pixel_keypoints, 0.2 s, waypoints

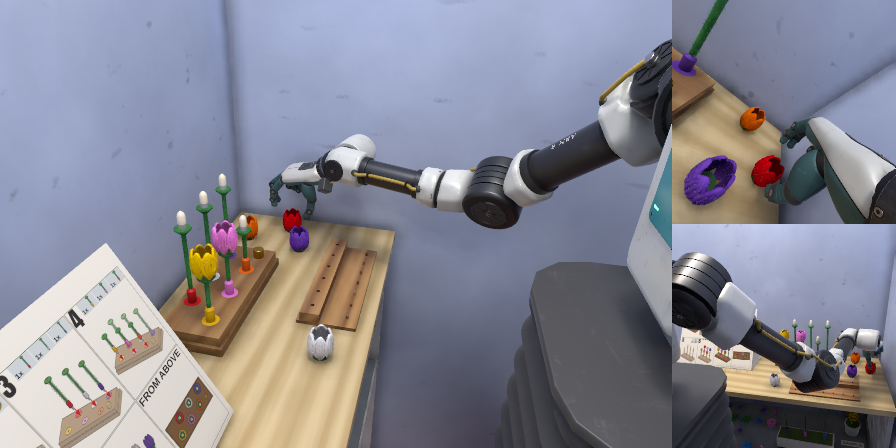R -104 -41 1182, -23 70 67, -90 -42 13, 64, tips 15 6 125, 23 85 125, 6 86 125, -9 40 66, -21 39 59. Base. Camera 597, 3 -88 -48

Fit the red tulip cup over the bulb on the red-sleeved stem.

R465424508470493508441473507t500501500i500499500m500499500r500500499l500500500 B500500500
